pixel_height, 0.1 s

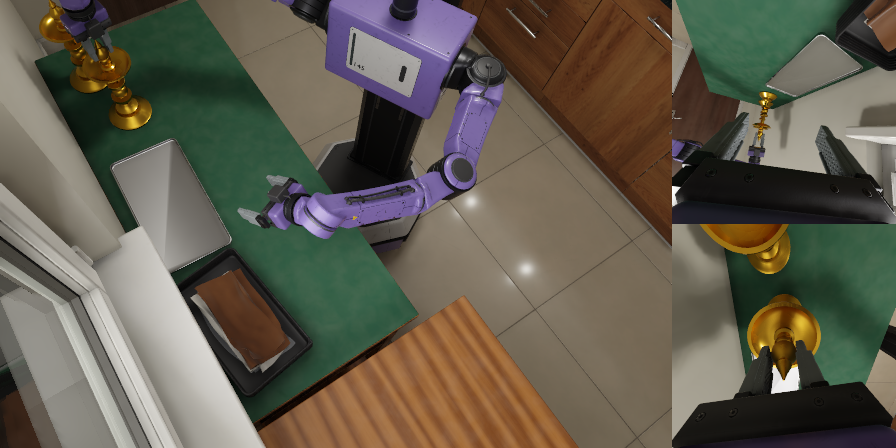R -525 1071 941, 1 100 -2, 72 1 69, 34. L -104 1076 542, -67 58 47, -57 1 -82, 93. Base. Camera 1335, 6 91 41, 100 -7 0

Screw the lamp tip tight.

R099049264500549500492 L258196259 B500500500
